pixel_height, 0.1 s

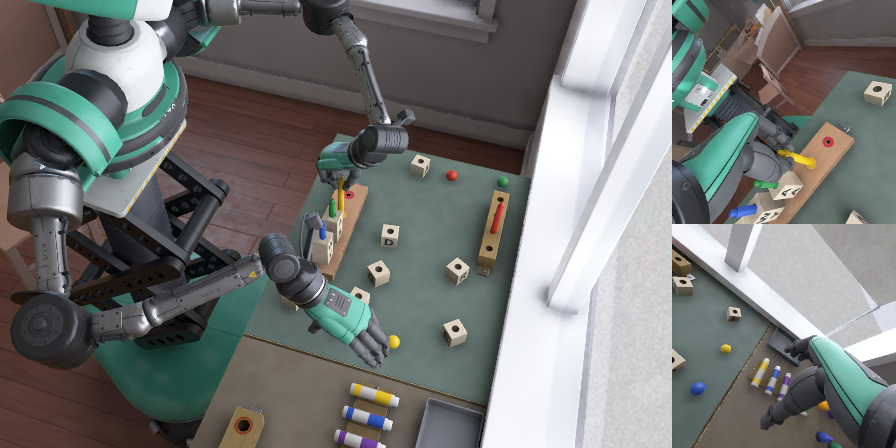R 28 983 556, 0 100 -1, 95 0 -31, 96, tips 15 -12 123, 21 106 124, 4 106 125, -13 107 122, -28 104 102. L 20 1033 947, -1 100 -1, 80 0 -60, 4, tips 15 -35 124, 24 -53 125, 6 -54 125, -10 -43 56, -22 -42 51. Base. Camera 1157, 1 78 63, 100 -1 0

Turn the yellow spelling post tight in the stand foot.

R346336175 L340182125501533499499t501501500i500499500m501500500r500501501l500500500 B500500500
